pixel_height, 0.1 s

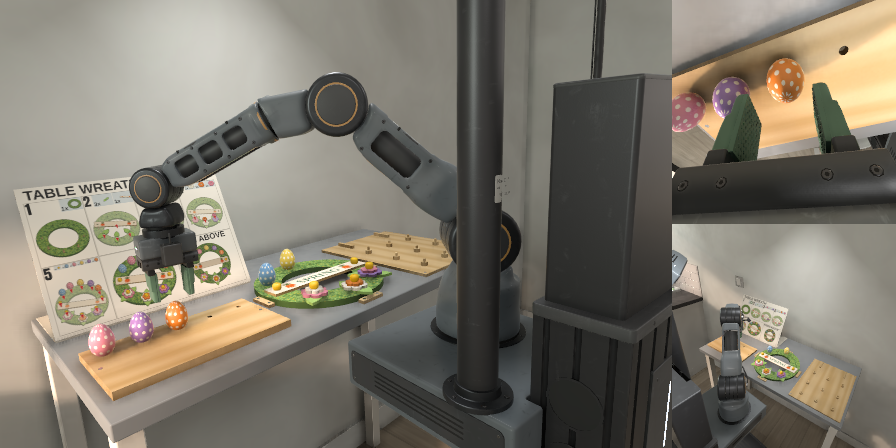R -312 267 773, 0 100 0, 83 0 56, 48. Base. Camera 347, -1 21 98, 100 6 0

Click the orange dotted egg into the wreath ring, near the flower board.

R172291076500500500500
